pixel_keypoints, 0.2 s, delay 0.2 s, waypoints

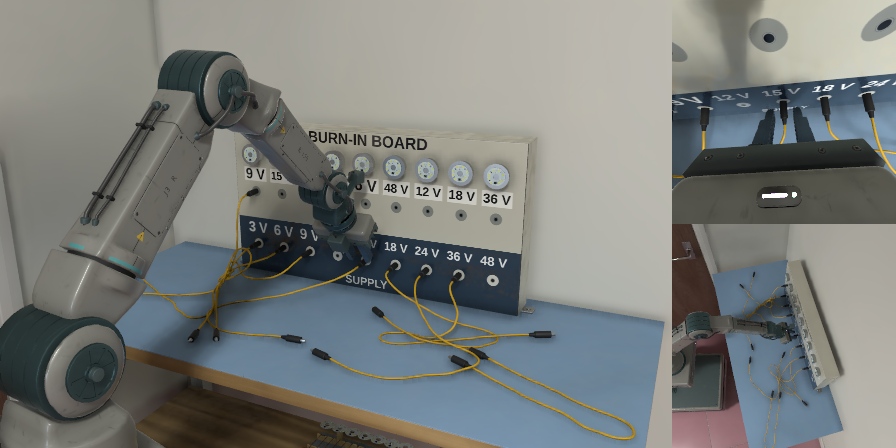R 47 61 1368, 31 56 77, 88 13 -45, 26. Base. Camera 545, -2 -96 -29

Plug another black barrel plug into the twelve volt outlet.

R473446477494505470510512461 B500500500
